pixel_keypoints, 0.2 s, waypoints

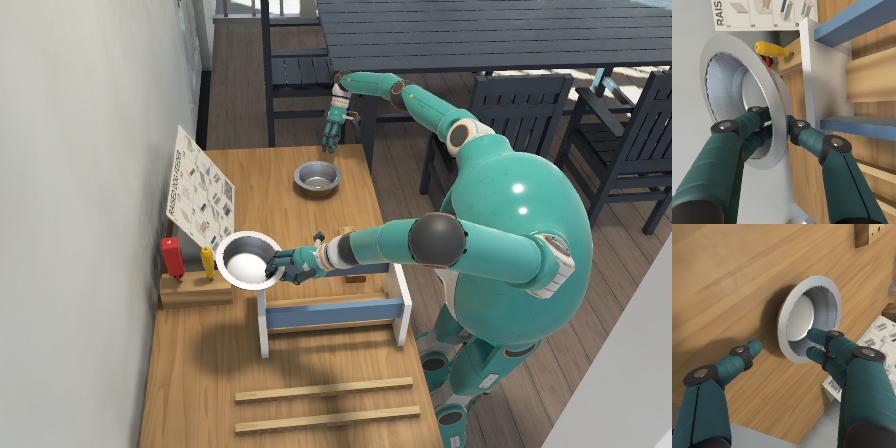R -19 -266 2009, -21 96 19, -27 13 -96, 49, tips 0 -34 145, 12 33 146, -12 33 146. L -143 117 1355, -78 28 56, 59 64 50, 0, tips 0 4 144, 12 -11 147, -12 -11 147. Base. Camera 1283, 4 -73 -68

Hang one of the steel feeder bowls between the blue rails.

R501335500496386502490386497t500500500i500500500m500500500 L496534527464568523457562524t500468476i500530482m500530484 B500500500
